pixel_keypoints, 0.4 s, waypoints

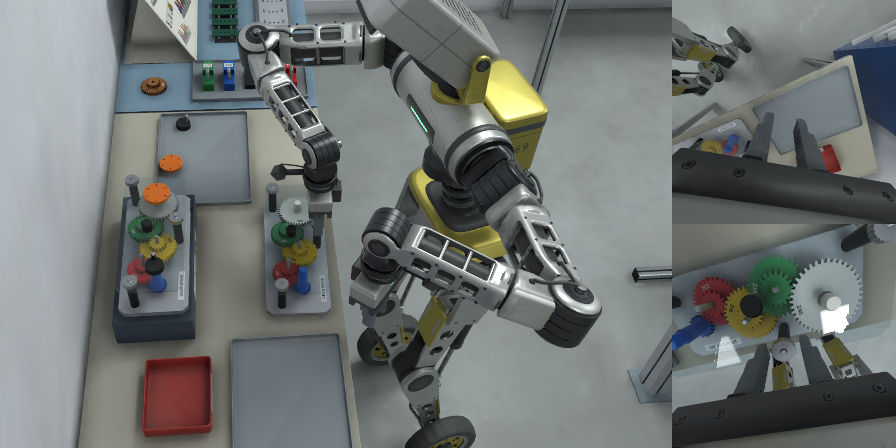R -39 -5 1739, -5 65 76, -7 -76 65, 38. L 65 150 1380, -5 65 75, -54 62 -57, 26. Base. Camera 2261, 5 -65 -76

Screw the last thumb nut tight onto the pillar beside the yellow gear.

R483437500491505505470486495 L544566500 B500500500
